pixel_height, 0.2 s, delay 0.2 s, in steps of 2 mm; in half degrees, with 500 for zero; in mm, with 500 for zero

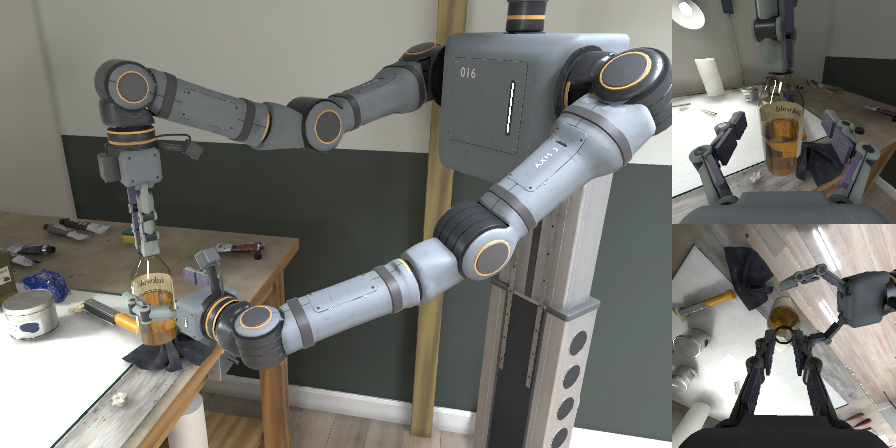R -289 303 720, -1 100 -1, 59 0 -81, 23. L -277 380 714, -79 0 62, 62 1 79, 96. Camera 1484, 0 36 93, 100 0 0

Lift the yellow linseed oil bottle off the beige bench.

R151240591500500500477 L158287551500500499449
